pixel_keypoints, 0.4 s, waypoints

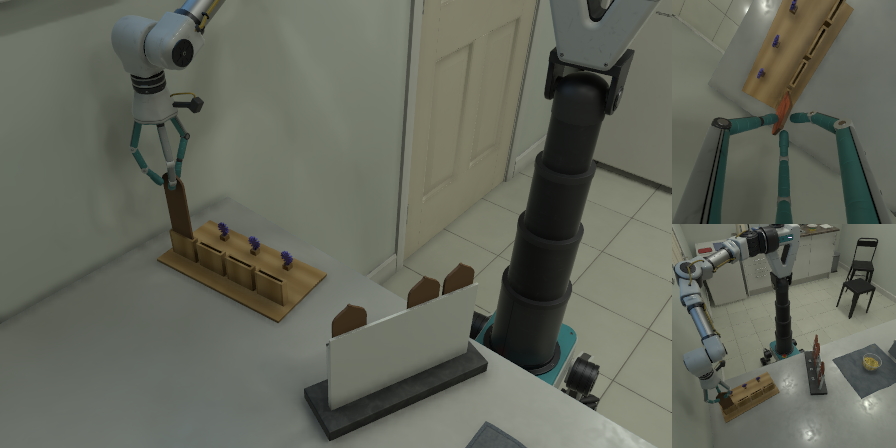R -336 -88 1287, 1 79 61, -56 51 -65, 22, tips 0 -17 200, 15 9 199, -15 9 199. Base. Camera 1682, -1 -79 -61

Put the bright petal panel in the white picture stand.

R324362505339434501330444509t500508500i493497500m507497500 B500500500
